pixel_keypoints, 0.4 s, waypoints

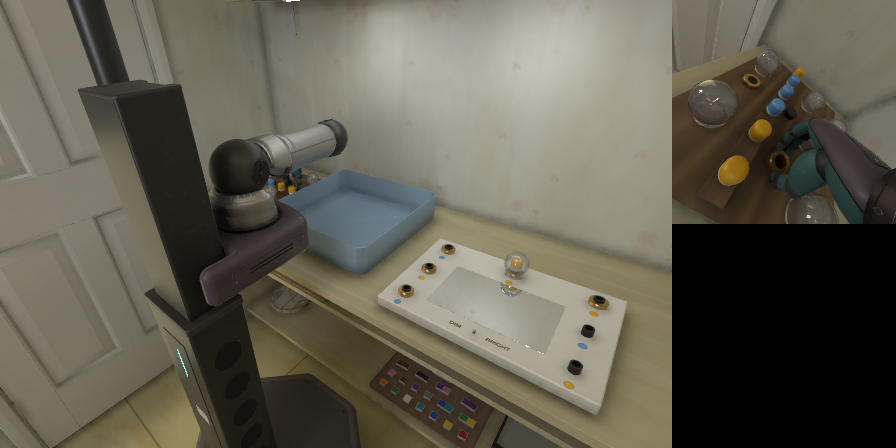R -172 -158 1469, 6 87 50, -79 -26 55, 29, tips 15 23 124, 24 67 126, 6 67 125, -10 40 59, -21 39 54. Base. Camera 606, -5 -87 -49

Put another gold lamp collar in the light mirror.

R456372452463419455456416452t502519495i499491498m500491497r500500499l500501498 B500501500
